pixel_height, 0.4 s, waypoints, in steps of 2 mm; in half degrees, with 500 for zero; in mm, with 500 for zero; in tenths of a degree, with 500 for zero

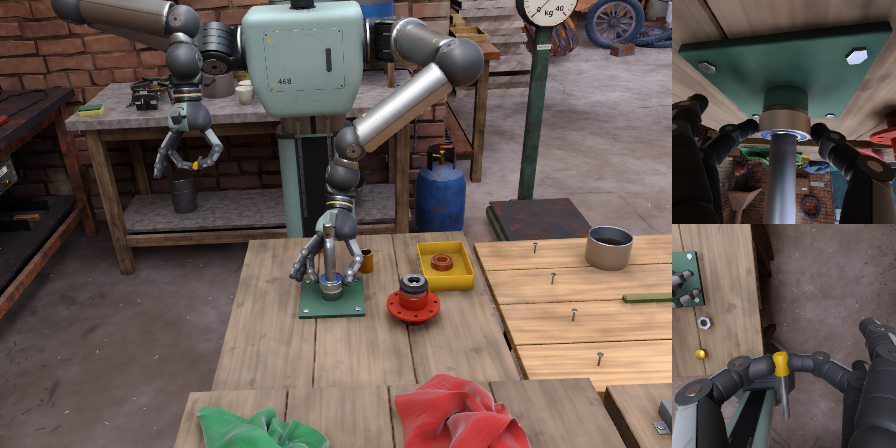R -339 503 1222, 1 96 -28, -100 1 0, 8, tips 0 -16 128, 23 78 145, 0 9 131, -23 78 145. L -45 711 1079, -15 75 -65, 98 0 -22, 50, tips 0 35 145, 23 -78 145, 0 -33 147, -23 -79 145. Base. Camera 1544, -2 47 88, 100 5 0

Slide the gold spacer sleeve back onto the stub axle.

R194168520500500499492t500510494i500501500m500486492r500501500 L337266423509500498515t500508500i500480489m500492500r500480488 B500500500
